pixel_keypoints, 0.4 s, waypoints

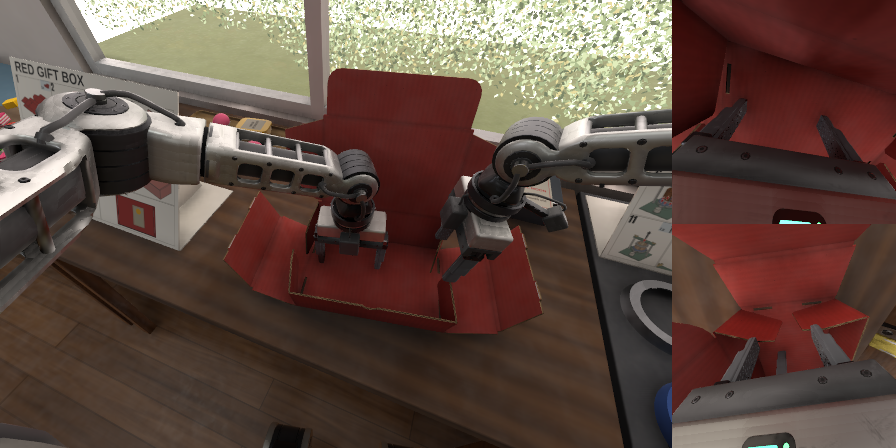R 184 49 493, -14 62 77, -7 77 -63, 73. L 27 68 582, 0 64 77, 99 10 -9, 98. Base. Head 8 50. Camera 501, 0 -65 -76

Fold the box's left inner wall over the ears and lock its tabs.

R646473516603514508612578514 L513498522542561518480551517 B499500500
